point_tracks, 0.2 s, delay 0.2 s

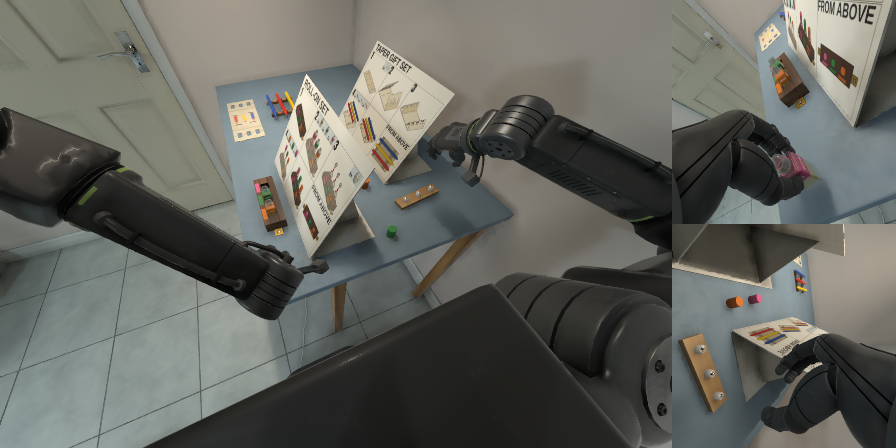R 263 -156 536, 40 19 90, -68 -60 43, 36, tips 13 15 104, 20 64 105, 5 63 105, -9 34 55, -18 33 50. L -127 107 493, 0 57 82, 52 70 -49, 20, tips 13 -22 104, 20 -54 105, 5 -54 105, -8 -34 51, -18 -33 46. Base. Camera 538, 0 -58 -82
0: (447.6, 129.2, 0.428)
1: (455.4, 163.2, 0.524)
2: (434.7, 152.1, 0.548)
3: (0.013, 0.015, 0.104)
4: (0.020, 0.064, 0.105)
5: (0.005, 0.063, 0.105)
6: (-0.009, 0.034, 0.055)
7: (-0.018, 0.033, 0.050)
10: (263.1, 244.8, 0.394)
11: (281.0, 279.1, 0.483)
12: (273.9, 264.5, 0.502)
13: (0.013, -0.022, 0.104)
14: (0.020, -0.054, 0.105)
15: (0.005, -0.054, 0.105)
16: (-0.008, -0.034, 0.051)
17: (-0.018, -0.033, 0.046)
base: (0.000, 0.000, 0.000)

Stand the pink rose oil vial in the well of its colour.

0: (447.6, 129.2, 0.428)
1: (455.3, 163.2, 0.524)
2: (434.7, 152.1, 0.548)
4: (0.020, 0.063, 0.105)
7: (-0.017, 0.033, 0.050)
10: (259.1, 238.2, 0.394)
11: (276.2, 271.1, 0.486)
12: (272.0, 262.0, 0.499)
13: (0.014, -0.034, 0.101)
14: (0.019, -0.047, 0.104)
15: (0.004, -0.048, 0.103)
16: (-0.008, -0.035, 0.047)
17: (-0.018, -0.034, 0.043)
